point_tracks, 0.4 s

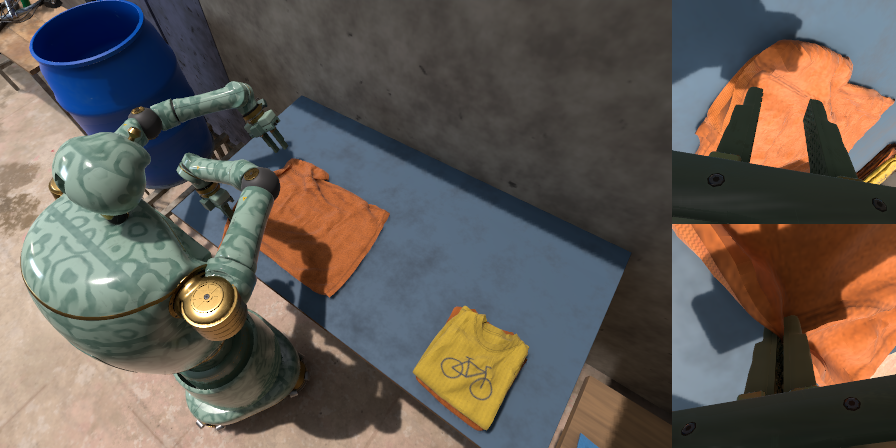R -337 -22 1204, 33 66 68, 73 28 -63, 2. L -191 -263 1269, 54 66 52, 77 -14 -62, 34. Base. Camera 1020, -8 -52 -85
0: (210.2, 189.6, 1.123)
1: (229.0, 215.3, 1.211)
2: (232.8, 217.2, 1.197)
10: (256.2, 117.4, 1.206)
11: (284.3, 143.8, 1.252)
12: (273.7, 148.0, 1.285)
base: (0.000, 0.000, 0.000)

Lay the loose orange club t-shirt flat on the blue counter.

0: (210.1, 189.5, 1.123)
1: (229.1, 215.3, 1.210)
2: (232.5, 217.0, 1.198)
10: (259.8, 116.6, 1.176)
11: (285.5, 144.2, 1.244)
12: (272.0, 148.2, 1.264)
